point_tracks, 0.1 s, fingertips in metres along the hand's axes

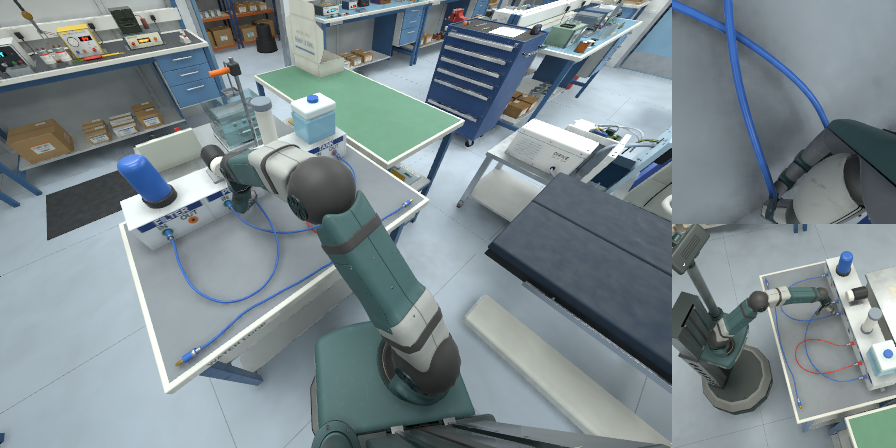R -295 -86 805, 3 -21 98, -53 83 19, 0, tips 16 37 124, 16 56 125, 6 44 70. Base. Camera 632, 0 -61 -79
0: (236.7, 202.7, 0.688)
1: (253.5, 196.3, 0.803)
2: (250.9, 201.1, 0.807)
3 thumb: (0.016, 0.037, 0.124)
4 index: (0.016, 0.056, 0.125)
5 middle: (0.006, 0.044, 0.070)
base: (0.000, 0.000, 0.000)

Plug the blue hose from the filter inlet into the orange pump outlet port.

0: (236.5, 202.2, 0.689)
1: (253.3, 195.9, 0.805)
2: (250.7, 200.7, 0.809)
3 thumb: (0.016, 0.049, 0.120)
4 index: (0.018, 0.044, 0.120)
5 middle: (0.007, 0.044, 0.067)
